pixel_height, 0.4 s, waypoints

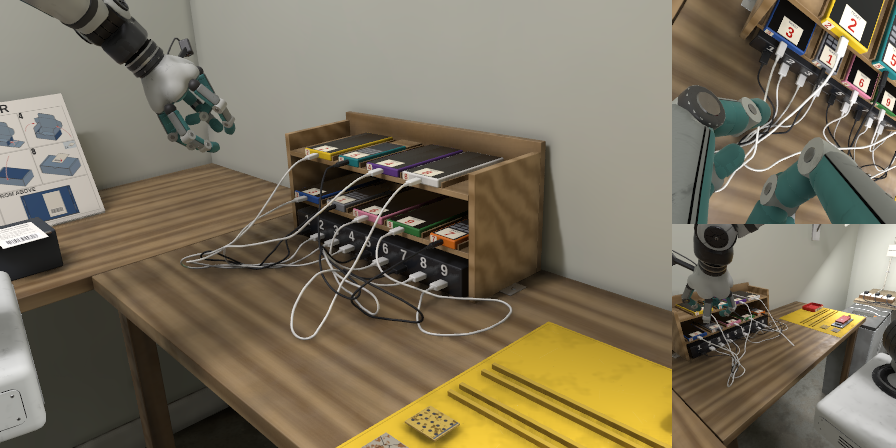R -215 218 1102, 57 78 26, 31 9 -95, 46, tips 0 -29 147, -20 7 93, 15 20 147, -23 32 147, -37 -12 146. Base. Camera 459, -2 34 94, 100 7 0

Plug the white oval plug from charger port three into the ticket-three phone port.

R216126247499502499501i500500500m500501500r500499500l500501500
